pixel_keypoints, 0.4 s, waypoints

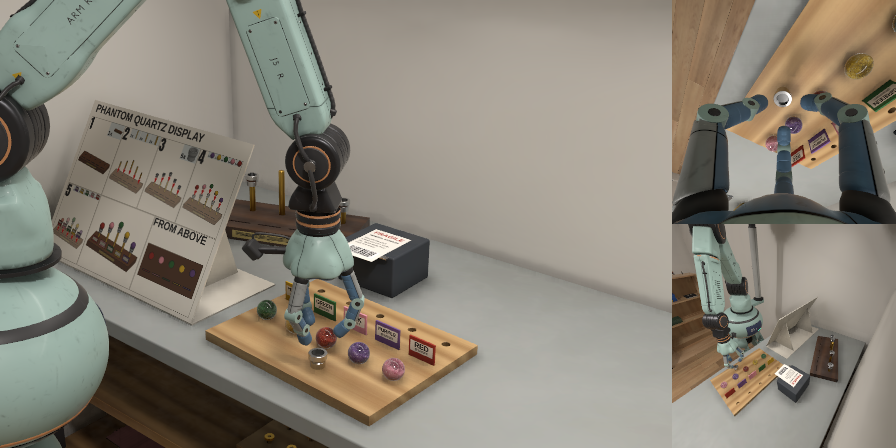R -25 143 1235, -1 92 39, 56 -32 77, 43, tips 0 -29 147, 26 15 146, -25 15 147. Base. Camera 683, 1 -92 -38

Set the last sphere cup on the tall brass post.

R481574512466703511497674511i501501500m499501500
